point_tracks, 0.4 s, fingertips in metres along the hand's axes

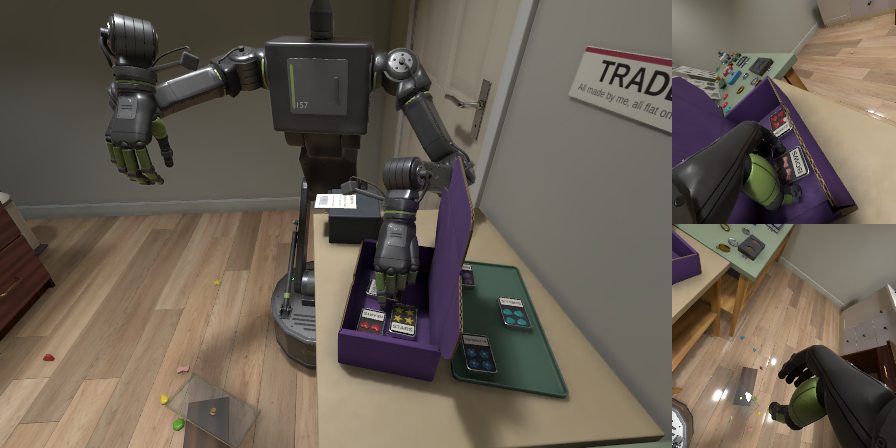R -336 -105 626, 3 66 75, -13 74 -66, 36, tips 15 21 124, 21 72 125, 4 72 125, -12 73 122, -28 75 109. L 95 126 633, 3 83 56, 22 -55 81, 34, tips 15 -13 125, 15 -80 125, 6 -44 72, -10 -40 62, -21 -40 57. Base. Camera 481, 0 -83 -56
0: (129.4, 111.4, 0.537)
1: (167.6, 159.8, 0.645)
2: (153.7, 178.1, 0.608)
3 thumb: (0.015, 0.021, 0.124)
4 index: (0.021, 0.072, 0.125)
5 middle: (0.004, 0.072, 0.125)
6 ring: (-0.012, 0.073, 0.122)
7 little: (-0.028, 0.075, 0.109)
10: (387.4, 238.4, 0.566)
11: (384.9, 278.2, 0.655)
12: (382.2, 297.9, 0.612)
13 thumb: (0.015, -0.013, 0.125)
14 index: (0.015, -0.080, 0.125)
15 middle: (0.006, -0.044, 0.072)
16 ring: (-0.010, -0.040, 0.062)
17 little: (-0.021, -0.040, 0.057)
base: (0.000, 0.000, 0.000)

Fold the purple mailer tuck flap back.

0: (129.5, 111.4, 0.537)
1: (167.7, 159.7, 0.645)
2: (153.7, 178.1, 0.608)
3 thumb: (0.015, 0.021, 0.125)
5 middle: (0.004, 0.073, 0.126)
6 ring: (-0.012, 0.072, 0.122)
7 little: (-0.027, 0.075, 0.109)
10: (387.3, 236.9, 0.565)
11: (384.8, 277.0, 0.654)
12: (382.0, 296.7, 0.610)
15 middle: (0.006, -0.044, 0.074)
16 ring: (-0.010, -0.040, 0.066)
17 little: (-0.021, -0.039, 0.059)
